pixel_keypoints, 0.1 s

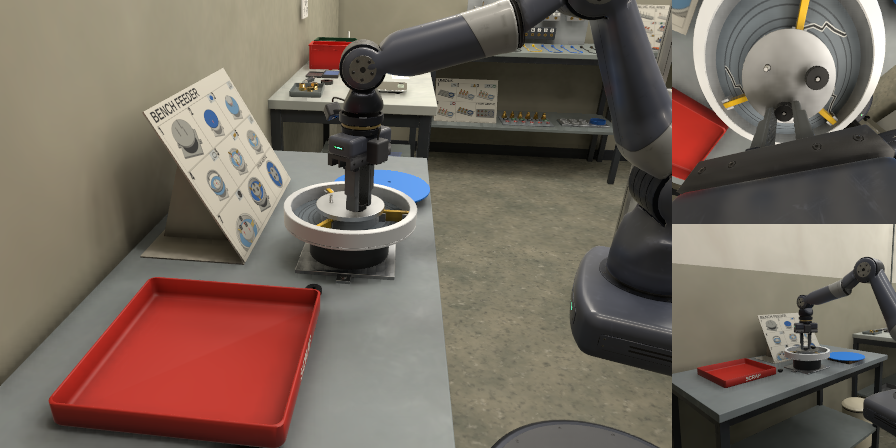R 39 -39 937, -1 91 42, 63 -32 70, 25. Camera 479, 1 -91 -42

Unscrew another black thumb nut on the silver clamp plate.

R524362501521468508522462494
